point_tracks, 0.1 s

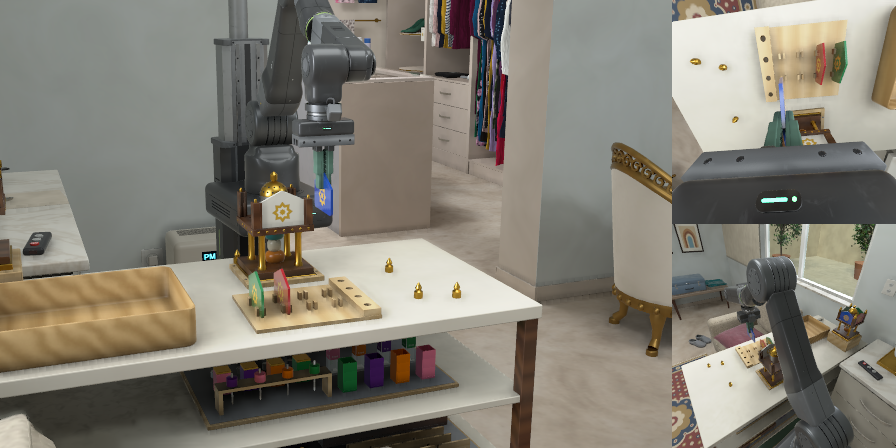R -24 -81 1642, 0 97 24, -94 8 -32, 4. Base. Camera 564, 0 -97 -25
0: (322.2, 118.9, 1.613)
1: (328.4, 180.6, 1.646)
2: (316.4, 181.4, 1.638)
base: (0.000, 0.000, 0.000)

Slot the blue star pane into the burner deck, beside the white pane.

0: (313.8, 101.0, 1.658)
1: (318.8, 161.4, 1.691)
2: (309.2, 162.0, 1.684)
